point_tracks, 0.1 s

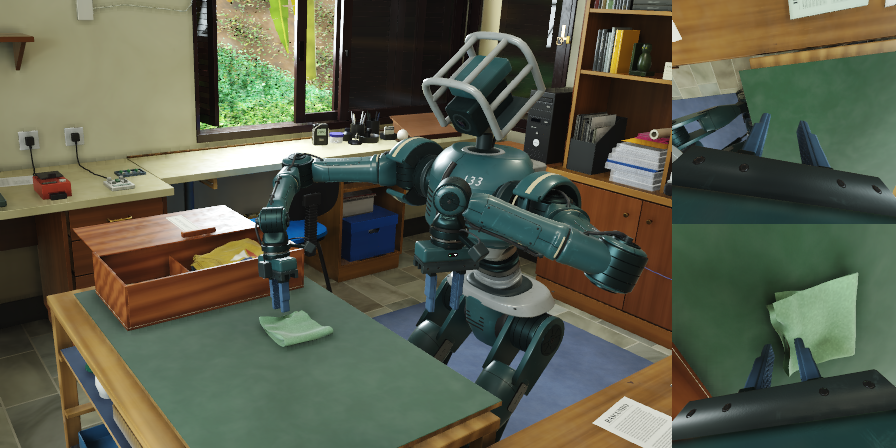R -133 196 1618, 7 99 16, 57 9 -82, 30. L 199 148 1254, -3 95 32, -96 6 -26, 38. Base. Camera 764, 3 -95 -32
0: (275.8, 255.7, 1.599)
1: (274.8, 302.3, 1.639)
2: (285.1, 306.3, 1.598)
10: (447.0, 242.2, 1.215)
11: (427.0, 303.6, 1.246)
12: (455.8, 300.9, 1.261)
base: (0.000, 0.000, 0.000)

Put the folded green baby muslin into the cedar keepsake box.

0: (278.0, 251.0, 1.588)
1: (275.6, 297.2, 1.631)
2: (286.2, 301.8, 1.591)
